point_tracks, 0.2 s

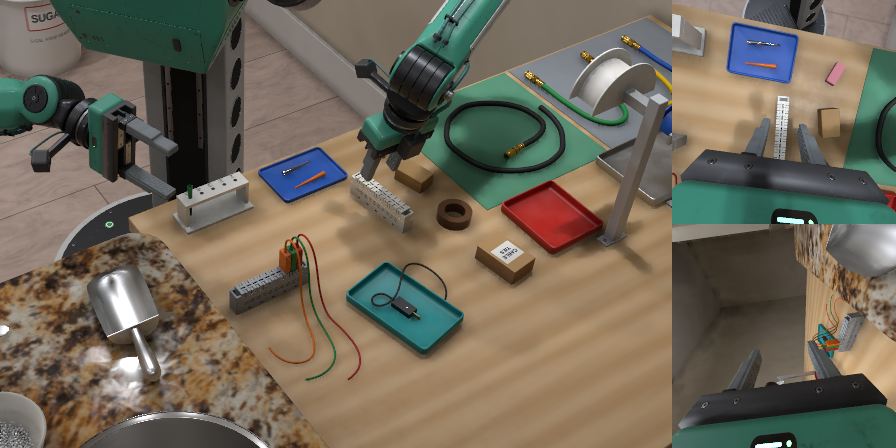R -230 -74 1409, 82 47 -32, -15 72 68, 68. L 70 -89 1629, -24 55 80, 81 -34 48, 41. Camera 1973, 7 -73 -68
0: (98.3, 129.1, 1.448)
1: (165.9, 143.4, 1.380)
2: (163.5, 192.6, 1.439)
10: (402.2, 117.2, 1.534)
11: (394.8, 159.9, 1.644)
12: (364.3, 172.1, 1.615)

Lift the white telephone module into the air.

0: (98.4, 129.1, 1.448)
1: (166.0, 143.4, 1.380)
2: (163.6, 192.6, 1.439)
10: (394.4, 128.1, 1.555)
11: (384.1, 166.7, 1.666)
12: (357.3, 180.6, 1.637)
